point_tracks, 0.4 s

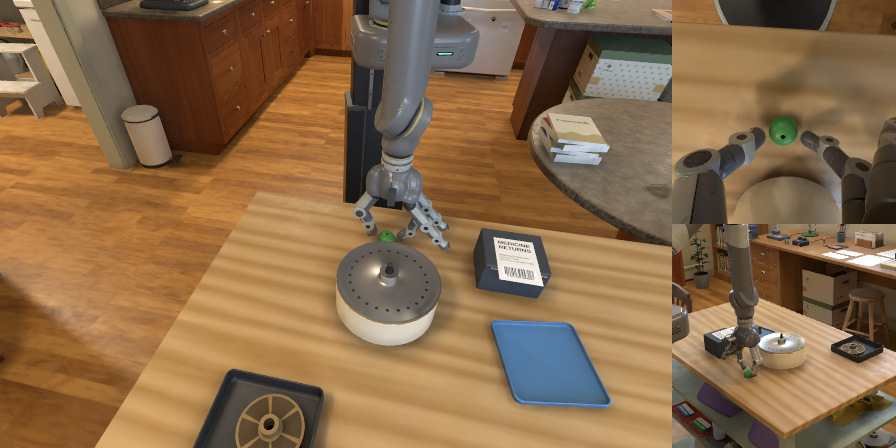R 118 14 827, 0 75 66, 98 14 -16, 44, tips 0 -36 175, 30 121 161, 0 31 177, -30 122 159. Base. Camera 594, 0 -75 -66
0: (392.6, 186.0, 0.747)
1: (373.1, 227.3, 0.832)
2: (401.2, 231.3, 0.822)
3: (0.000, -0.036, 0.175)
4: (0.030, 0.121, 0.161)
5: (0.000, 0.031, 0.177)
6: (-0.030, 0.122, 0.159)
base: (0.000, 0.000, 0.000)

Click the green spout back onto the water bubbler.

0: (392.0, 190.3, 0.756)
1: (372.0, 230.7, 0.841)
2: (401.3, 234.9, 0.830)
3: (0.000, -0.036, 0.176)
4: (0.030, 0.125, 0.157)
5: (0.000, 0.034, 0.178)
6: (-0.030, 0.126, 0.156)
